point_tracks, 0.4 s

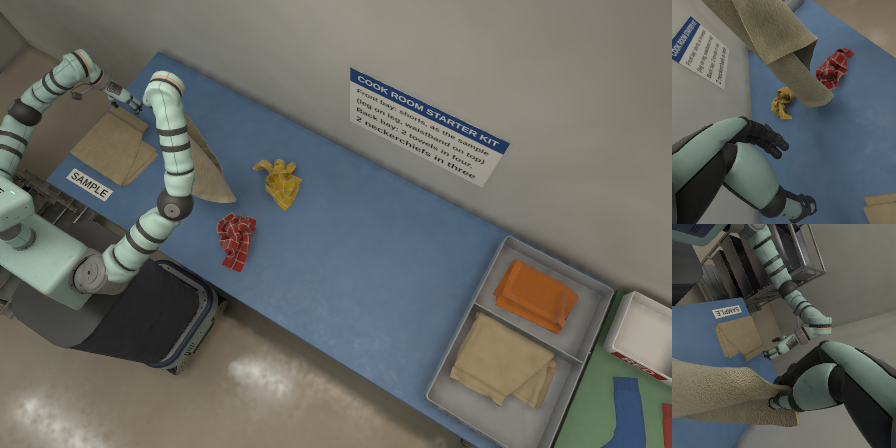R -457 -309 1310, 18 9 98, -93 -32 20, 0, tips 10 34 105, 18 39 105, 4 44 106. L -690 -381 1596, -14 31 94, -97 -23 -8, 56, tips 13 -5 104, 18 -74 105, 3 -74 106. Base. Camera 1707, -2 -34 -94
0: (140.6, 93.1, 1.192)
1: (169.2, 109.8, 1.308)
2: (162.9, 107.8, 1.312)
3: (0.010, 0.034, 0.105)
4: (0.018, 0.039, 0.105)
5: (0.004, 0.044, 0.106)
10: (115.5, 86.5, 1.483)
11: (114.2, 104.5, 1.593)
12: (137.4, 110.2, 1.599)
13: (0.013, -0.005, 0.104)
14: (0.018, -0.074, 0.105)
15: (0.003, -0.074, 0.106)
base: (0.000, 0.000, 0.000)

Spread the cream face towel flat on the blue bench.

0: (140.5, 93.0, 1.192)
1: (169.1, 109.8, 1.308)
2: (162.8, 107.8, 1.312)
3: (0.018, 0.073, 0.082)
4: (0.014, 0.017, 0.091)
5: (0.004, 0.029, 0.098)
10: (115.5, 86.5, 1.483)
11: (114.1, 104.5, 1.593)
12: (137.4, 110.2, 1.599)
